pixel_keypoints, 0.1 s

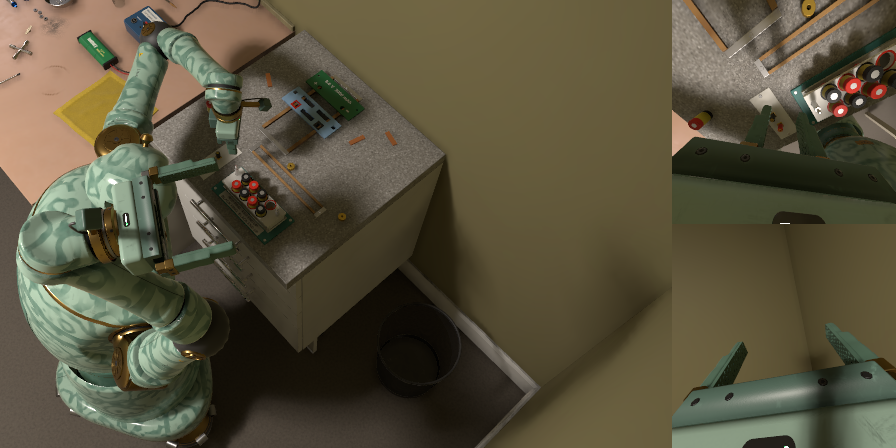R -150 -22 859, 97 -25 5, 25 88 -41, 110. L -248 -199 1668, -3 45 89, -4 89 -46, 36. Base. Camera 1508, 4 -45 -89

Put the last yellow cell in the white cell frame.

R287508500 L383306518387365517390337517 B500500500
